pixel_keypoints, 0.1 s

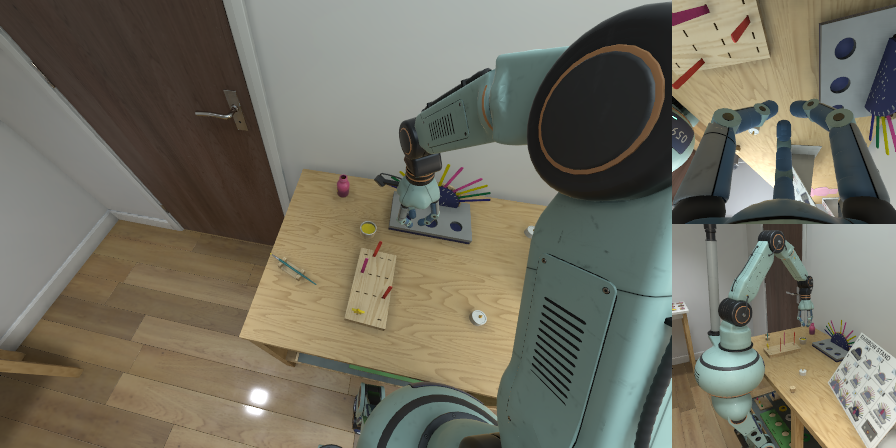R 203 -12 688, 16 60 78, 81 -53 25, 16, tips 0 -16 147, 14 8 146, -14 8 147. Base. Head 12 57. Camera 756, 0 -54 -84

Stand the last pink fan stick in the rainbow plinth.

R557463498552517495565504496t500499500i500500500m500500500 B500500500 E499499
